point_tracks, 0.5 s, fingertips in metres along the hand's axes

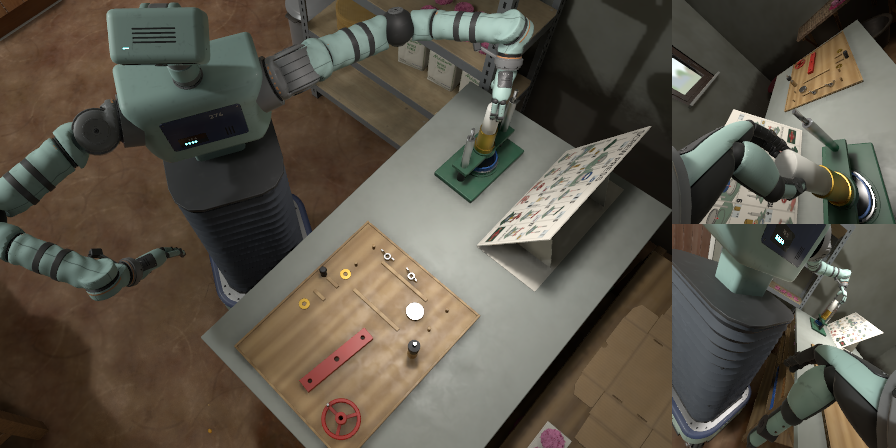R -428 94 1403, -2 21 98, 85 -51 12, 81, tips 13 -10 103, 18 89 104, 3 90 105. L 403 -291 1452, 5 45 89, 10 -89 44, 32, tips 13 -16 104, 18 -61 105, 3 -61 105. Base. Camera 1447, -6 -45 -89
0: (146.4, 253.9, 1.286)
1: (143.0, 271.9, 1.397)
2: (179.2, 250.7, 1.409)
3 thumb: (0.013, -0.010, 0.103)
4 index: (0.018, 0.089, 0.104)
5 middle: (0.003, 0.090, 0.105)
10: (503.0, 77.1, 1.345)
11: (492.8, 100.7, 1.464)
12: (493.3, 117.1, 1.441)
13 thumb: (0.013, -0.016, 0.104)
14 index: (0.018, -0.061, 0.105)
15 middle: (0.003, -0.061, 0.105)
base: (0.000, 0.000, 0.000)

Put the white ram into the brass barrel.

0: (146.5, 253.9, 1.286)
1: (143.1, 271.9, 1.397)
2: (179.3, 250.7, 1.410)
10: (498.7, 92.4, 1.394)
11: (489.3, 116.3, 1.509)
12: (489.5, 127.8, 1.493)
13 thumb: (0.014, -0.034, 0.100)
14 index: (0.018, -0.049, 0.102)
15 middle: (0.003, -0.055, 0.103)
